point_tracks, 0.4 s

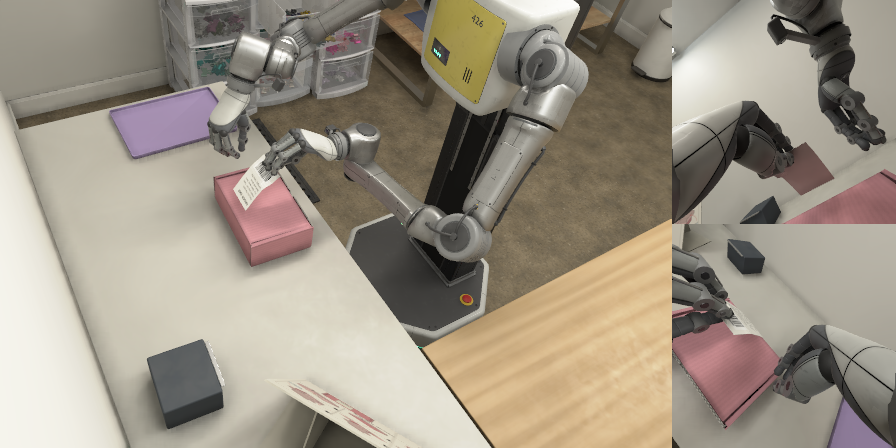R -236 -179 1389, 6 61 79, -66 62 -43, 6, tips 17 39 134, 25 62 135, 6 61 135, -11 63 132. L -148 -134 1303, -82 58 5, 34 42 84, 0, tips 18 -44 133, 24 -55 135, 6 -56 135, -11 -52 130. Base. Camera 1095, 11 -65 -75
0: (226.0, 109.9, 1.294)
1: (240.4, 145.2, 1.394)
2: (232.5, 151.2, 1.383)
3: (0.017, 0.039, 0.134)
4: (0.025, 0.062, 0.135)
5: (0.006, 0.061, 0.135)
6: (-0.011, 0.063, 0.132)
10: (312.8, 132.4, 1.298)
11: (271.3, 165.7, 1.312)
12: (267.4, 161.2, 1.295)
13: (0.018, -0.044, 0.133)
14: (0.024, -0.055, 0.135)
15: (0.006, -0.056, 0.135)
16: (-0.011, -0.052, 0.130)
base: (0.000, 0.000, 0.000)

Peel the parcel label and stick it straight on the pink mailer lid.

0: (226.1, 110.0, 1.294)
1: (240.4, 145.2, 1.394)
2: (232.5, 151.2, 1.383)
3: (0.016, 0.040, 0.134)
4: (0.025, 0.061, 0.135)
10: (312.5, 136.4, 1.305)
11: (271.1, 169.4, 1.319)
12: (267.3, 164.9, 1.303)
13: (0.011, -0.058, 0.127)
14: (0.023, -0.045, 0.131)
15: (0.006, -0.052, 0.132)
16: (-0.011, -0.051, 0.130)
